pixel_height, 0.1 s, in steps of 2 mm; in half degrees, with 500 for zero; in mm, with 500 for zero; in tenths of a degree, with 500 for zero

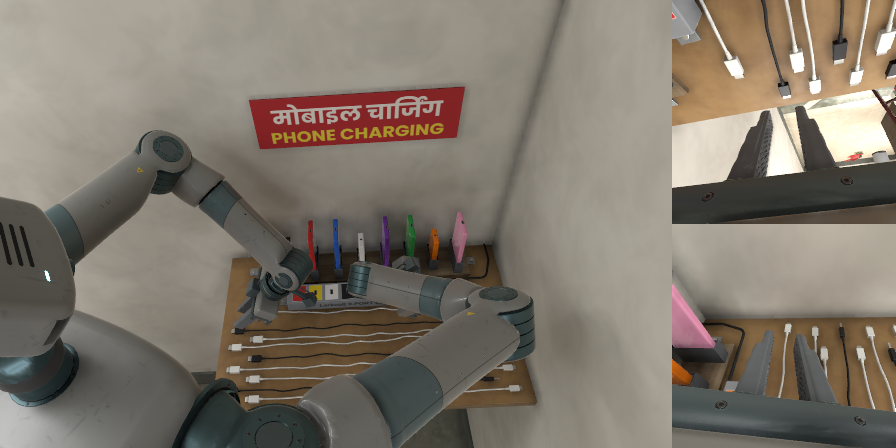R 231 1005 632, 85 51 16, 5 24 -97, 26. L -288 1040 606, -58 81 5, -6 2 -100, 30. Base. Camera 1962, -4 76 65, 100 6 0

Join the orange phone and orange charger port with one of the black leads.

R465307453483502489500 L242321449499493509500
